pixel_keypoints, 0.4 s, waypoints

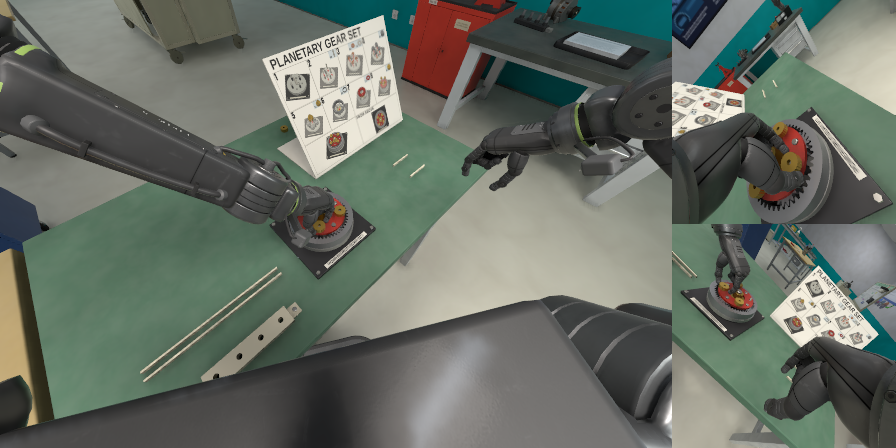R 267 -85 412, 0 54 84, -74 -57 36, 25, tips 12 13 105, 12 66 106, 5 36 62, -9 33 55, -18 33 50. L -33 0 478, 0 55 84, -68 62 -40, 18, tips 14 -16 105, 13 -57 105, 5 -38 52, -8 -36 47, -18 -35 43. Base. Head -13 57. Camera 482, 0 -54 -84

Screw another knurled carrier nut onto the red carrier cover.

R690338502656440499630420504t500500500i500500500m500501500r500500500l500500500 L478441497483509495482490500t501499500i500498500m500501504r500501502l500501503 B500500500 E501500
